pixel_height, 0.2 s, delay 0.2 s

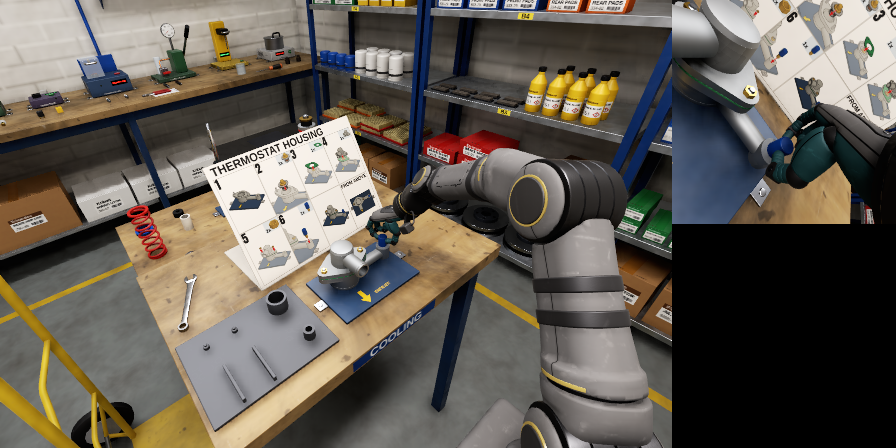R 80 540 657, 1 100 2, -77 -1 64, 8, tips 15 24 90, 15 53 92, 6 38 53. Base. Camera 583, -4 59 81, 100 6 0

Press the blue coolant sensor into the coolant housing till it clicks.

R382243035500500500492t502518491i504480487m500500500 B500500500
